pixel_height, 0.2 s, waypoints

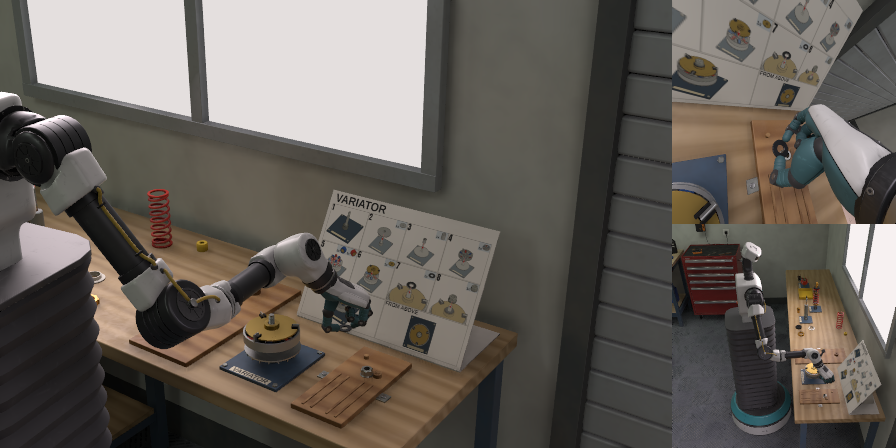R 26 938 1629, 1 100 -1, 95 -1 32, 16, tips 17 21 107, 19 59 108, 7 45 64, -10 42 58, -21 41 52. Base. Camera 1028, 0 40 92, 100 0 0

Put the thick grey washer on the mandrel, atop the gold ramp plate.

R319318113501476501485t500502499i500496498m500500500r500500500l500500500 B500500500
